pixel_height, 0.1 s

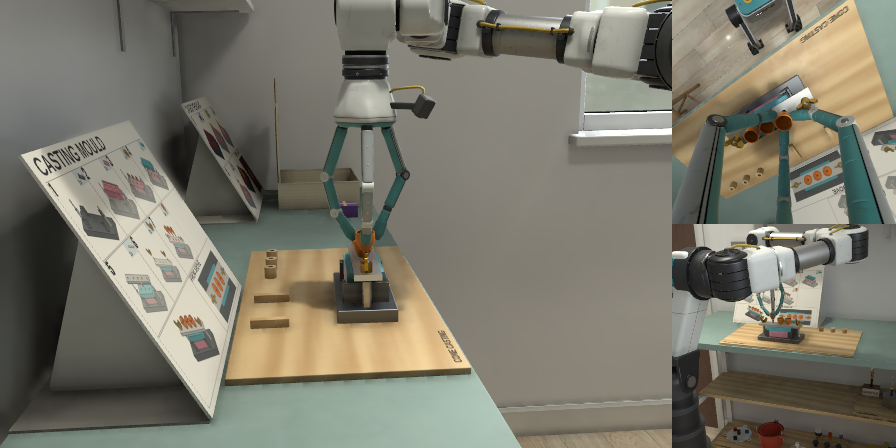R 34 217 911, -2 100 1, -86 -1 -51, 21, tips 0 -17 199, 14 8 199, -15 9 199. Base. Camera 334, 0 22 98, 100 2 0

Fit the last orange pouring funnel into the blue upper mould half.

R364233115499500501485t500505499i495497498m506495499 B500500500
